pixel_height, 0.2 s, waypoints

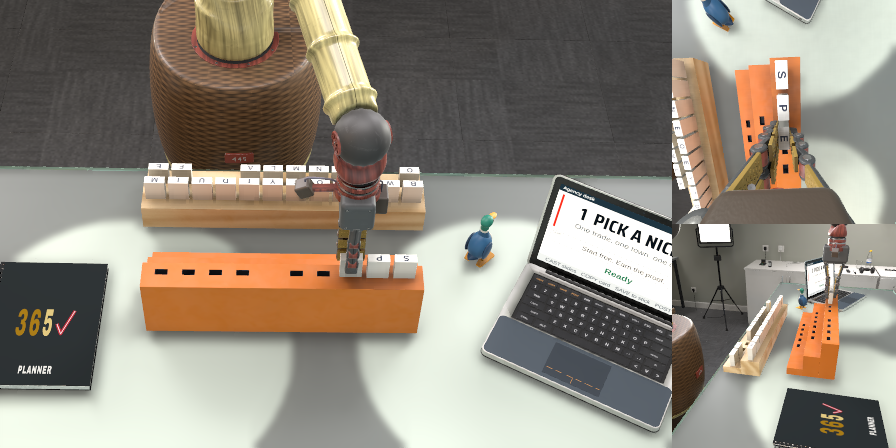R 87 1419 1108, 0 100 0, 2 0 -100, 15. Camera 1590, 3 77 64, 100 -4 0

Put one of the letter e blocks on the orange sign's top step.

R350261161501501500493
